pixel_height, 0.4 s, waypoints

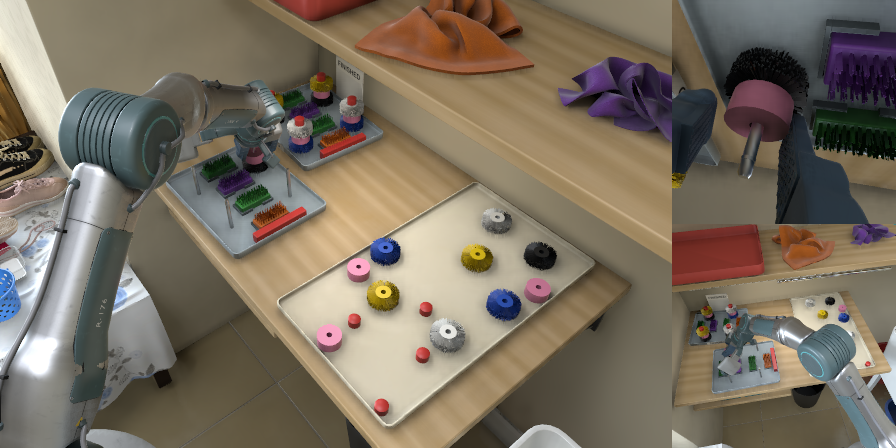R -208 765 997, -25 80 54, -91 0 -42, 47. Base. Camera 816, -1 70 71, 100 1 0

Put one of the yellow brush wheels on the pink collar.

R242146066500500500500 B500500500
